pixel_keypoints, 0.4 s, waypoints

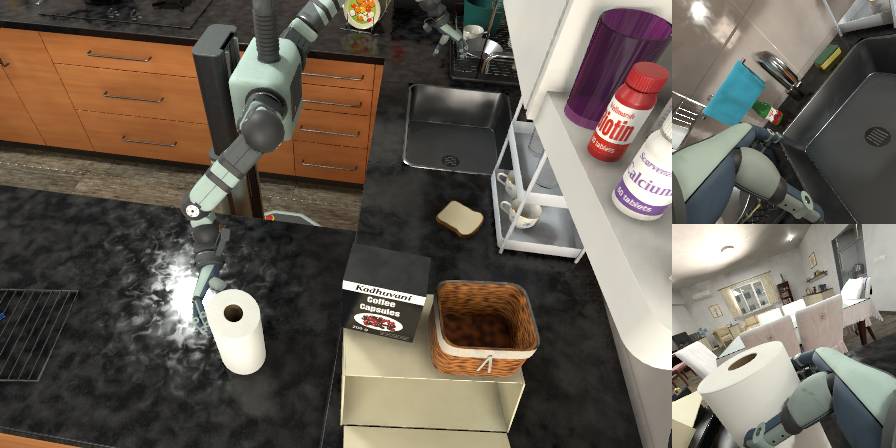R -232 192 975, 69 71 -15, -67 54 -51, 81, tips 13 -11 102, 17 87 105, 3 85 105, -11 84 103. L 395 -591 1620, -2 66 75, -99 -13 9, 81, tips 13 10 103, 18 -89 104, 3 -89 105, -11 -90 102. Camera 995, 2 -66 -75

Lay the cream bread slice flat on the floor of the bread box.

R331574502382618496347657503t499507501i500492502m500495500r501499500 L618197500597246500625250500
